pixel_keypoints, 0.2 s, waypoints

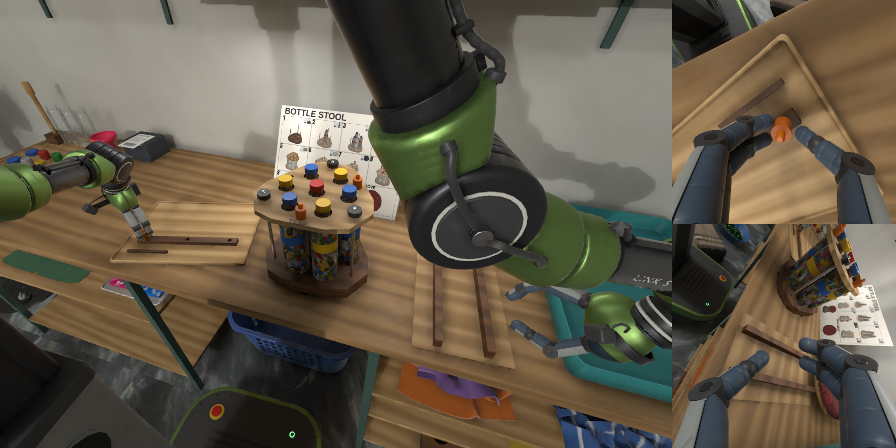R 300 141 497, -62 4 78, -3 -100 3, 32, tips 0 -25 145, 12 24 147, -12 24 147. L -540 19 847, 6 80 59, -73 -36 58, 24, tips 0 21 145, 12 -20 146, -12 -20 146. Base. Camera 604, 0 -77 -64

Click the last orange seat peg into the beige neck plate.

R781653500683650500681606499t500500500i500500500m500500500 L285453500304505498309512503t500495500i500504500m500504501 B500500500
